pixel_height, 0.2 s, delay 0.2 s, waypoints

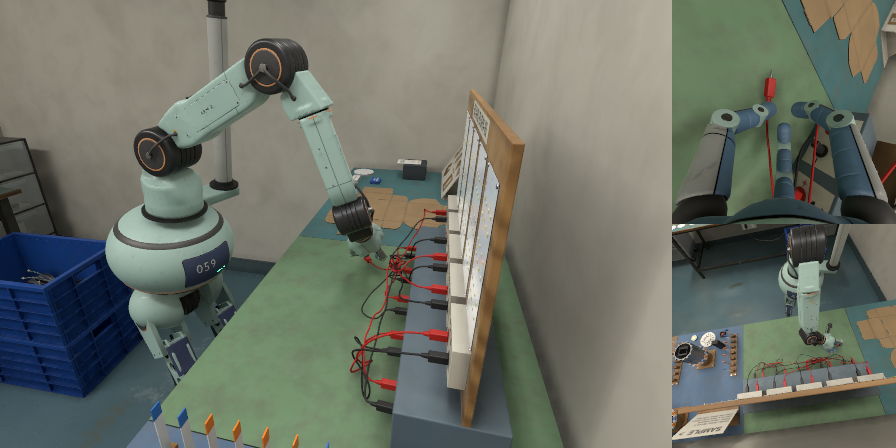R 99 501 950, 26 70 66, 93 -37 2, 21, tips 0 -19 147, 16 9 146, -16 10 146. Base. Camera 556, 0 40 92, 100 1 0

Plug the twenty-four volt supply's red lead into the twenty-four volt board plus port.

R372252047501466499499t500500499i500500500m500499500 B499500500
